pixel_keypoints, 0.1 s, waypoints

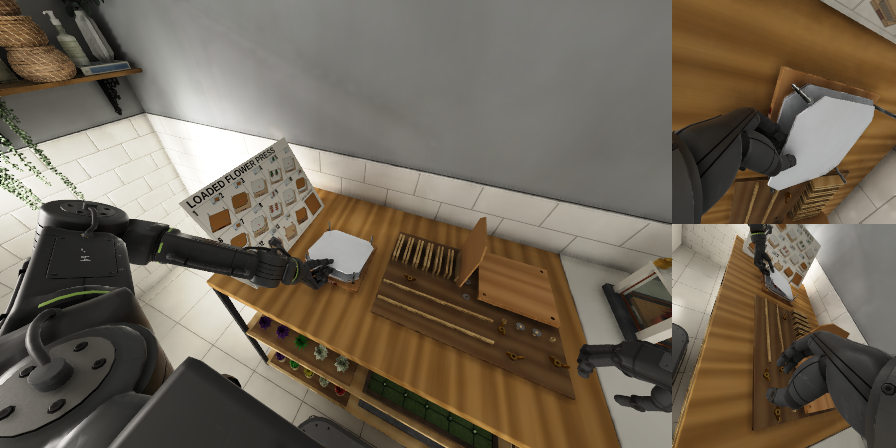R 414 246 344, 0 73 69, -52 -58 62, 30, tips 13 18 105, 19 61 105, 5 60 106, -9 34 55, -18 33 50. L -18 114 639, 83 -28 48, 11 -77 -63, 0, tips 12 -31 104, 19 -45 105, 3 -43 105, -8 -36 47, -18 -35 43. Base. Head 26 43. Camera 1401, 0 -73 -68

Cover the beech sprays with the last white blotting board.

R848701499789765496744711503t500500500i500500500m501500500r500500499l500500500 L454583498493554496492563504t500505500i500495500m499493500r500501501l501501501 B500500500 E498500
